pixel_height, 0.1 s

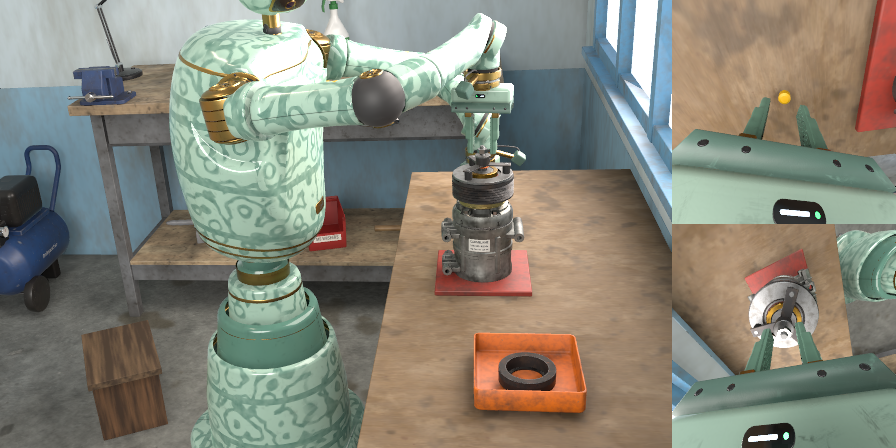R 247 518 1522, 0 100 -1, -95 0 32, 32. L 280 747 1737, 0 100 0, -54 0 -84, 38. Base. Camera 797, -3 40 92, 100 7 0

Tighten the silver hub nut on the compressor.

R481146280501444501500 L480210050 B500500500
